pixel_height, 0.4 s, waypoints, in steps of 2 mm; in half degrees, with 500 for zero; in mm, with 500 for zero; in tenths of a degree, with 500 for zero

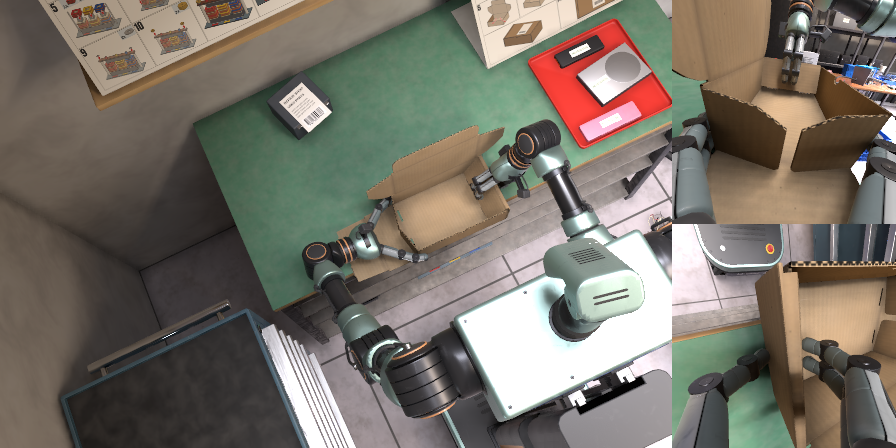R 144 1717 573, -38 91 -15, -86 -41 -31, 34, tips 0 -24 144, 12 27 146, -12 28 146. L -49 1722 494, 89 19 41, 43 -8 -90, 126, tips 0 91 135, 12 -80 143, -12 -82 142. Base. Camera 2571, -12 95 28, 99 13 0

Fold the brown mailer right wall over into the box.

R489188425500500500478t500511498i500488498m500487497 L407223425500500500500t500499501i500502501m500501500 B500500500
